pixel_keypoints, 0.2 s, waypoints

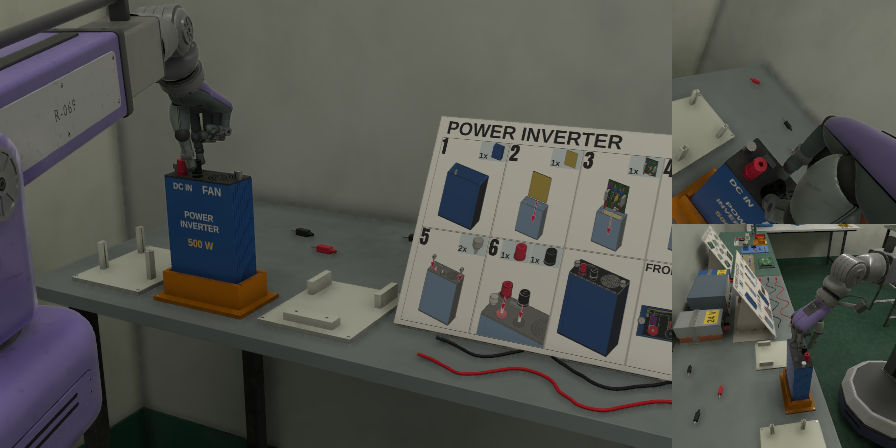R -211 -98 1392, 2 96 30, 27 -29 92, 3, tips 17 33 122, 16 67 123, 7 35 80, -9 31 74, -17 31 64. Base. Camera 535, -2 -96 -29

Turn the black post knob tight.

R355284500358405502362401499t488504500i512496500m500500500r500500500l500500500
